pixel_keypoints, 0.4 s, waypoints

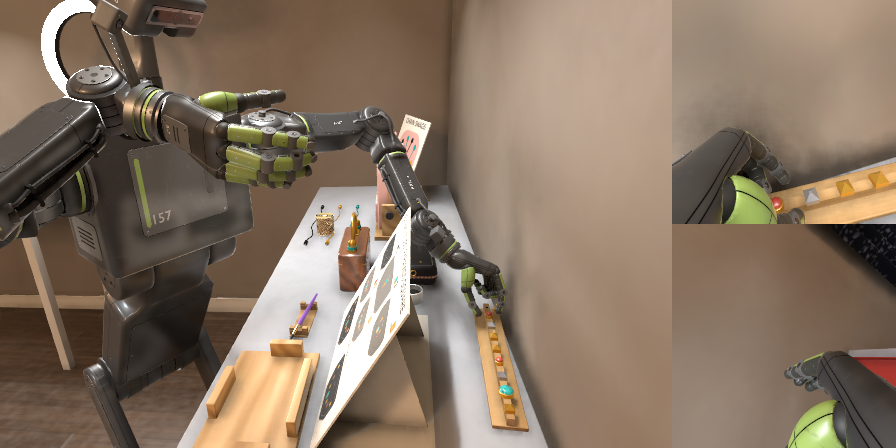R -53 -117 515, 94 -15 31, 33 65 -69, 96, tips 15 -12 123, 21 106 124, 4 106 125, -13 107 122, -28 104 102. L 324 181 971, 14 98 -12, -98 16 12, 15, tips 15 -26 124, 15 -68 125, 7 -44 75, -10 -40 66, -21 -39 60. Base. Camera 577, -5 -94 -35

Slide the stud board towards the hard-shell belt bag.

R342358500 L642551501646636499659633500t500500500i500500500m500500500r500500500l500499500 B500500500
